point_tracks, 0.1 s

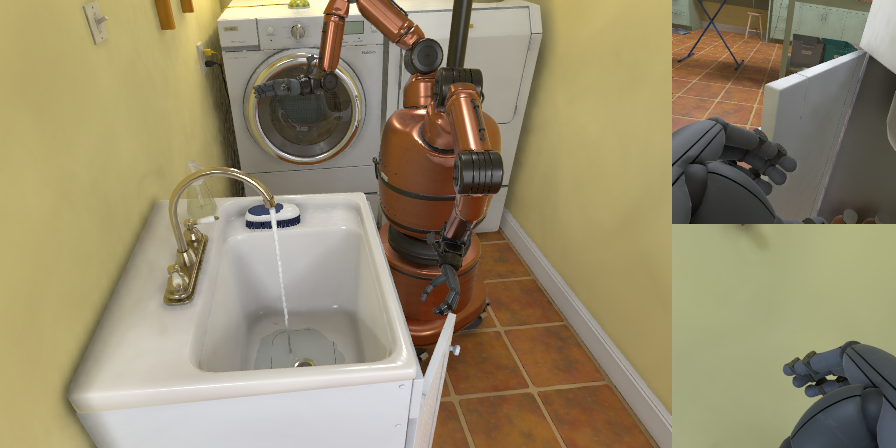R -211 -425 1362, -42 46 -78, -90 -13 41, 81, tips 13 -10 103, 18 89 104, 3 90 105, -11 90 102. L 245 207 1122, -71 71 -2, -50 -48 72, 38, tips 13 -14 104, 17 -65 105, 3 -65 106, -11 -65 102. Camera 1483, -2 -83 -56
0: (287.5, 80.6, 1.456)
1: (281.7, 88.3, 1.341)
2: (255.0, 88.4, 1.383)
3: (0.013, -0.010, 0.103)
4: (0.018, 0.089, 0.104)
5: (0.003, 0.090, 0.105)
6: (-0.011, 0.090, 0.102)
10: (462.0, 270.0, 1.124)
11: (422.3, 295.9, 1.143)
12: (437.1, 309.8, 1.101)
13: (0.013, -0.014, 0.104)
14: (0.017, -0.065, 0.105)
15: (0.003, -0.065, 0.106)
16: (-0.011, -0.065, 0.102)

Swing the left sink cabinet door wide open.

0: (287.5, 80.6, 1.456)
1: (281.6, 88.3, 1.341)
2: (254.9, 88.4, 1.383)
10: (447.3, 270.7, 1.119)
11: (409.9, 300.3, 1.127)
12: (426.7, 313.2, 1.088)
13: (0.013, -0.013, 0.104)
